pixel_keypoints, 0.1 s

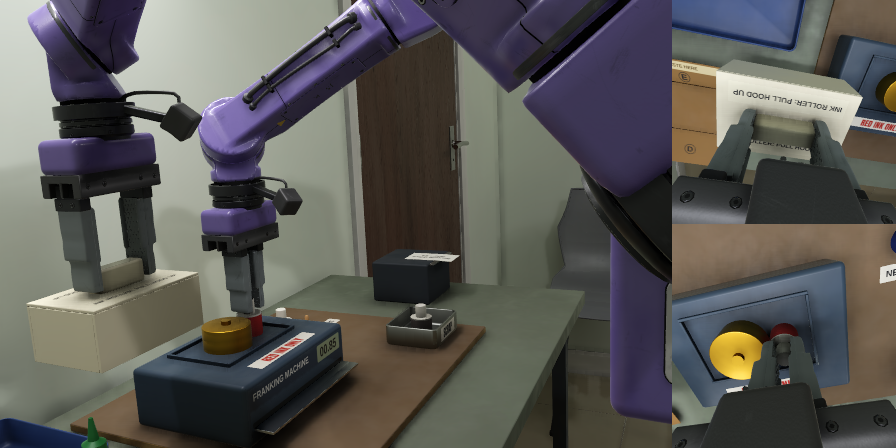R -113 97 842, 6 98 17, 49 -18 85, 14. L -205 42 611, 7 98 17, 47 -18 86, 55. Base. Camera 1154, -7 -98 -17

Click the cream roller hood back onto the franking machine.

R403474500397621487425602512 L263373500305553493252578507 B500500500
